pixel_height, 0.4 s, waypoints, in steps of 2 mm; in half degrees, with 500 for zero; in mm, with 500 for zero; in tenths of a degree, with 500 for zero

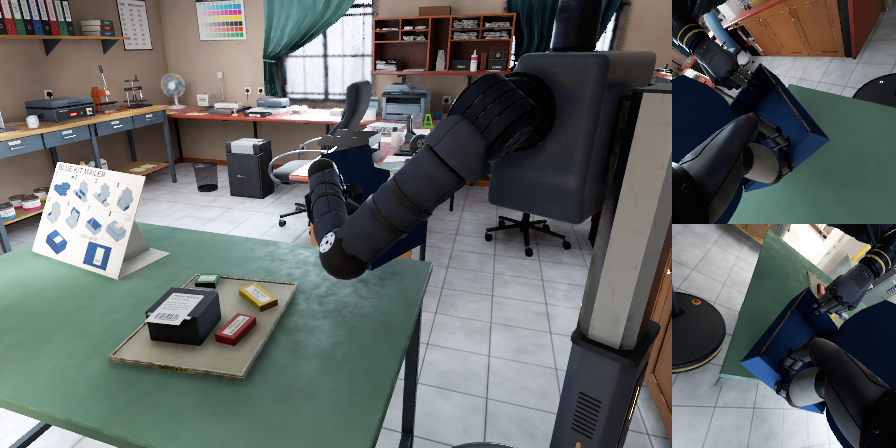R 206 484 1238, 6 99 8, -64 10 -76, 5, tips 15 38 123, 23 59 125, 6 58 125, -10 43 56, -22 42 51. L 38 484 1068, -8 99 -7, -75 -10 -66, 5, tips 15 -36 124, 24 -56 126, 7 -55 126, -10 -43 56, -22 -42 51. Base. Camera 1425, -1 37 93, 100 1 0

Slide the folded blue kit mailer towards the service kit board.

R406238440500500500495t500513495i499492497m500493497r500500500l500500500 L352264440500500500495t501482493i498509497m499507497r500500500l500500500 B500500500
